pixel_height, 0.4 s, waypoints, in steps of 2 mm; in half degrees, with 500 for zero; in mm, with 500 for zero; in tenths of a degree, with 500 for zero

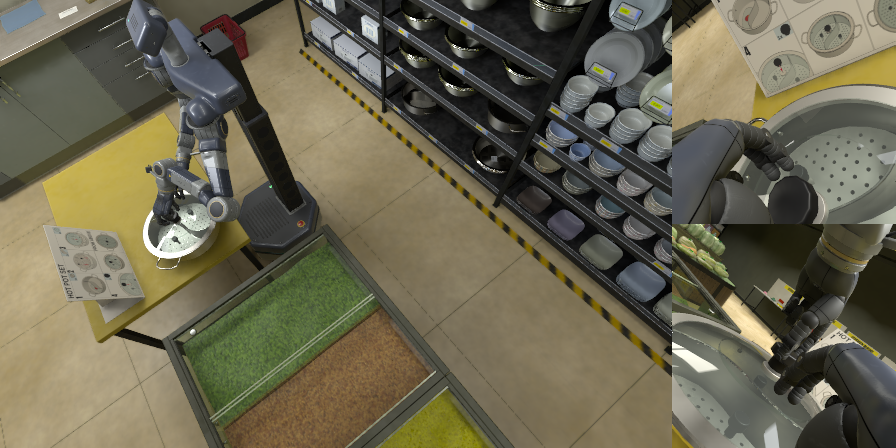R -850 1260 876, -7 81 -58, -10 -59 -80, 50, tips 16 16 122, 24 81 125, 6 81 126, -10 40 66, -21 39 59. L -869 1226 747, -1 100 1, 52 0 85, 54, tips 15 -12 124, 24 -81 125, 6 -81 126, -10 -40 66, -22 -39 59. Base. Camera 2163, -12 88 47, 99 13 0

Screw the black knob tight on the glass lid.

R185193450500502500506t499494501i500500500m500500500r500500499l500501499 L171214468499474498501t500500500i500500500m500500500r500500499l500500500 B501500500
